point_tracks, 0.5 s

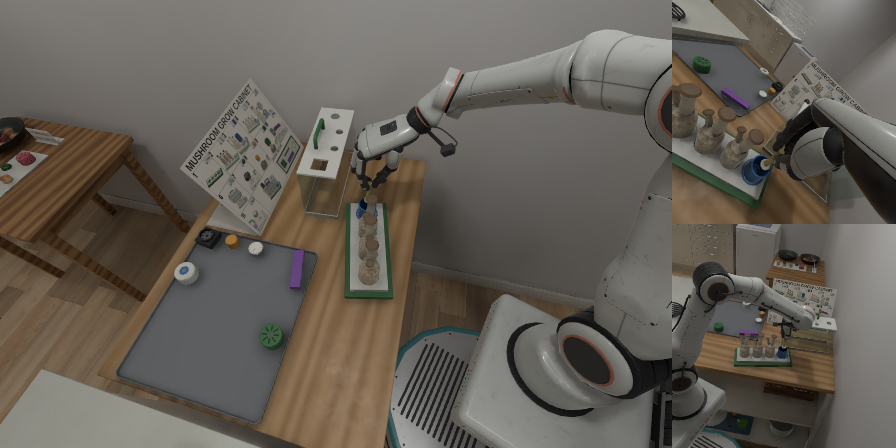R 96 -115 821, -7 57 82, -100 -5 -5, 0, tips 22 55 176, 34 79 178, 9 73 177, -15 61 80, -31 59 72. Base. Camera 791, -4 -57 -82
0: (378.4, 146.9, 0.723)
1: (373.8, 181.1, 0.822)
2: (366.6, 180.7, 0.821)
3: (0.022, 0.055, 0.176)
4: (0.034, 0.079, 0.178)
5: (0.009, 0.073, 0.177)
6: (-0.015, 0.061, 0.080)
7: (-0.031, 0.059, 0.072)
base: (0.000, 0.000, 0.000)

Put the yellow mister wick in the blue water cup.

0: (377.0, 151.8, 0.742)
1: (372.7, 185.8, 0.838)
2: (365.5, 185.4, 0.837)
3: (0.023, 0.062, 0.173)
4: (0.032, 0.070, 0.175)
5: (0.008, 0.073, 0.177)
6: (-0.015, 0.062, 0.079)
